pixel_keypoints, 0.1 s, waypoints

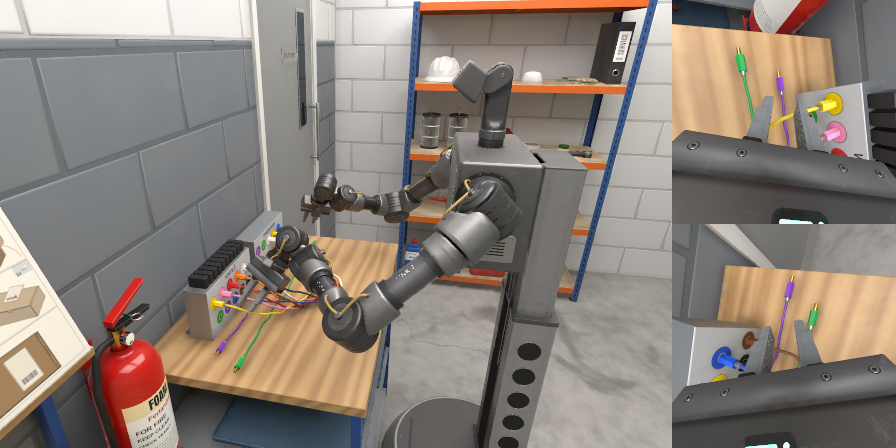R -106 -19 1648, -33 55 77, 94 15 30, 27. L -236 212 1114, -58 81 4, -75 -55 36, 27. Base. Camera 771, 0 -92 -40

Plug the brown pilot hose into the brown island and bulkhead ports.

R480469504468492507479496504 L432574484400624478414640483 B500500500
